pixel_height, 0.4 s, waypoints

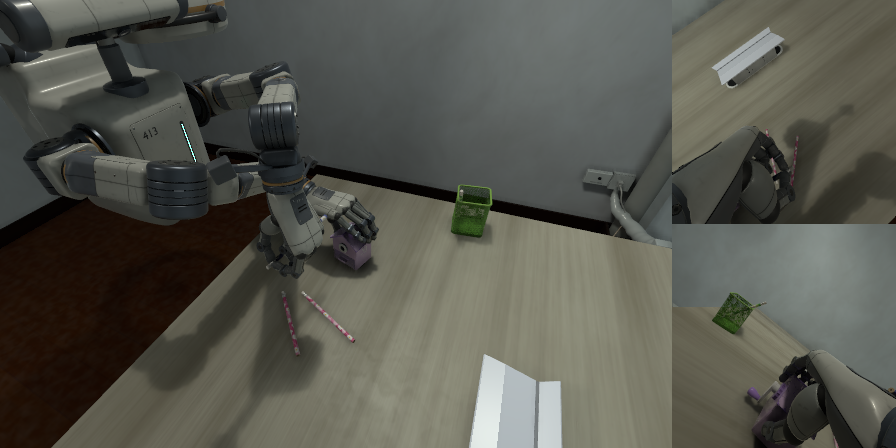R 18 492 557, 42 88 -22, 79 -47 -39, 64, tips 17 5 125, 21 76 125, 4 92 125, -12 88 122, -28 89 109. L -123 390 372, -50 86 9, -71 -46 54, 0, tips 18 -36 106, 19 -52 108, 7 -45 63, -10 -43 56, -22 -42 51. Camera 547, -4 64 77, 100 6 0

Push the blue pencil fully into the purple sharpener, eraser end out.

R356234052500500500485t493519499i500500500m500492499r501498500l501499500 L289295081500500500501t501489494i502510493m500500500r500500500l500500500
